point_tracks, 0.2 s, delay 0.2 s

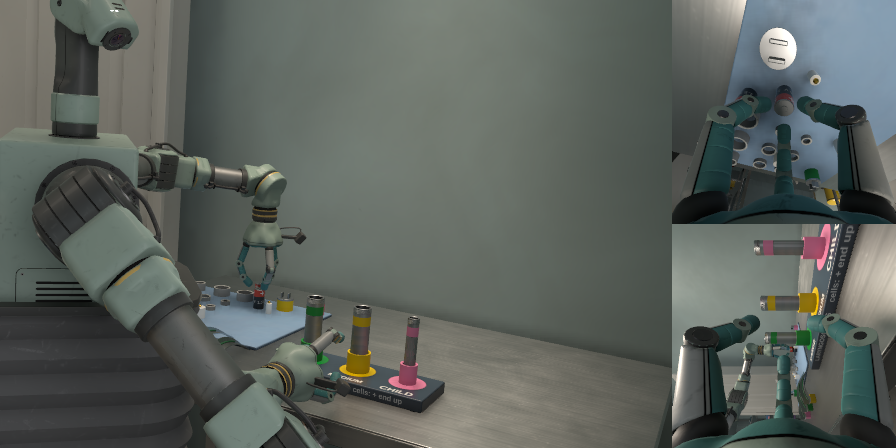R -18 221 1314, 45 -10 89, -51 78 35, 61, tips 0 -39 146, 33 19 146, -33 19 146. L -183 139 1889, -8 98 16, 48 18 -86, 34, tips 0 26 147, 22 -13 147, -22 -12 147. Base. Camera 520, 8 -98 -16
0: (288.2, 374.1, 1.208)
1: (336.9, 337.0, 1.300)
2: (312.1, 372.1, 1.328)
3: (0.000, -0.039, 0.146)
4: (0.033, 0.019, 0.146)
5: (-0.033, 0.019, 0.146)
10: (262.5, 231.6, 1.870)
11: (263.6, 283.3, 1.865)
12: (254.7, 277.8, 1.912)
13: (0.000, 0.026, 0.147)
14: (0.022, -0.013, 0.147)
15: (-0.022, -0.012, 0.147)
base: (0.000, 0.000, 0.000)

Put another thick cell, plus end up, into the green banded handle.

0: (288.2, 374.2, 1.208)
1: (336.9, 337.0, 1.300)
2: (312.1, 372.1, 1.328)
4: (0.034, 0.019, 0.146)
5: (-0.034, 0.019, 0.146)
10: (262.0, 238.6, 1.872)
11: (262.5, 289.8, 1.871)
12: (255.1, 285.1, 1.910)
13: (0.000, 0.021, 0.147)
14: (0.017, -0.010, 0.147)
15: (-0.018, -0.010, 0.147)
